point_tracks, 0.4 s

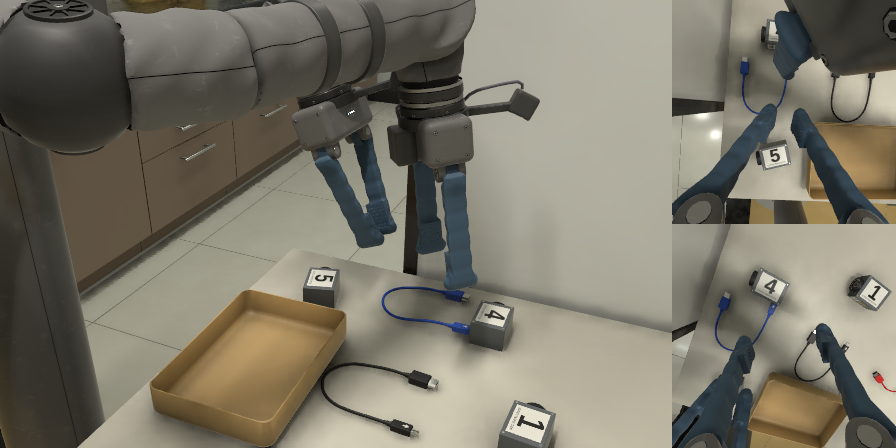R 118 35 725, 14 91 38, 20 35 -91, 78. L 46 6 788, 35 91 23, -48 38 -79, 19. Camera 476, -1 -89 -45
0: (434.6, 149.7, 0.679)
1: (428.7, 238.3, 0.770)
2: (459.9, 274.0, 0.680)
10: (338.5, 133.3, 0.760)
11: (366.7, 235.0, 0.772)
12: (381.1, 222.0, 0.803)

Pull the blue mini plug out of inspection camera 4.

0: (476.4, 184.3, 0.720)
1: (494.4, 262.2, 0.805)
2: (479.4, 303.6, 0.723)
10: (344.0, 171.9, 0.766)
11: (378.3, 271.2, 0.772)
12: (393.3, 256.7, 0.802)
